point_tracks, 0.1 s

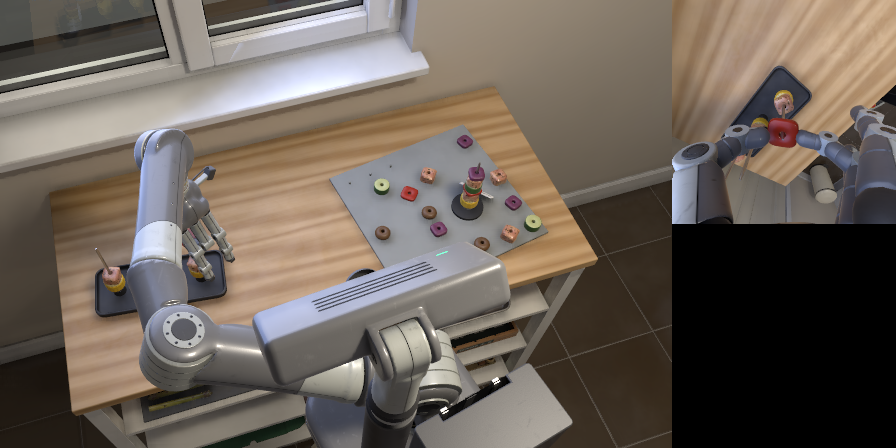R -318 31 1460, -3 57 82, 75 55 -36, 31, tips 0 -30 158, 30 95 176, 0 25 159, -30 98 175. Base. Camera 2266, 0 -54 -84
0: (177.6, 204.2, 1.362)
1: (178.7, 230.7, 1.469)
2: (194.9, 244.2, 1.451)
3: (0.000, -0.030, 0.158)
4: (0.030, 0.095, 0.176)
5: (0.000, 0.025, 0.159)
6: (-0.030, 0.098, 0.175)
base: (0.000, 0.000, 0.000)

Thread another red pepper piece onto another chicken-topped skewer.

0: (188.4, 205.7, 1.396)
1: (183.5, 239.1, 1.490)
2: (194.9, 248.6, 1.476)
3: (0.000, -0.024, 0.156)
5: (0.000, 0.019, 0.157)
